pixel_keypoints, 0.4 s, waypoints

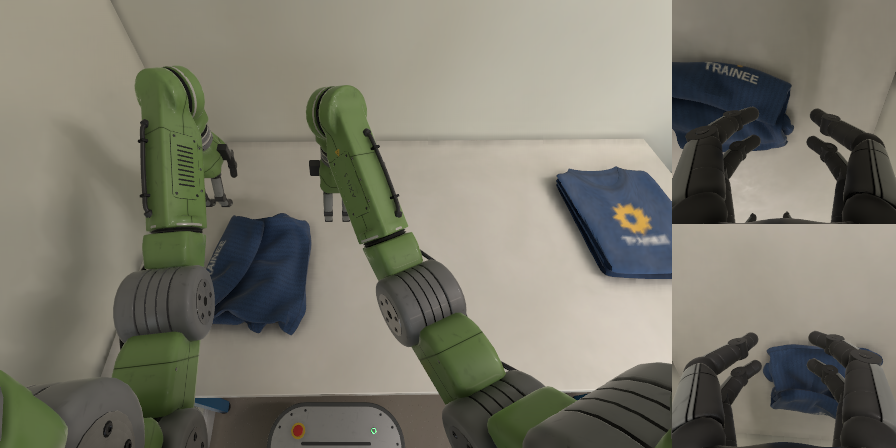R 3 -49 724, 1 49 87, 0 87 -49, 56, tips 19 -36 147, 18 36 147, -18 36 147, -18 -36 147. L -250 -83 714, 0 44 90, 0 -90 44, 57, tips 18 36 146, 18 -36 147, -18 -36 147, -18 36 147. Base. Head 0 56. Camera 744, 0 -56 -83

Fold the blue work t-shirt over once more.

R463452667469480636467514641t500501500i500498500m500499500r500501500 L358386505381415506376463502t500500500i500500500m500500500r500500500 B500500500 E499500
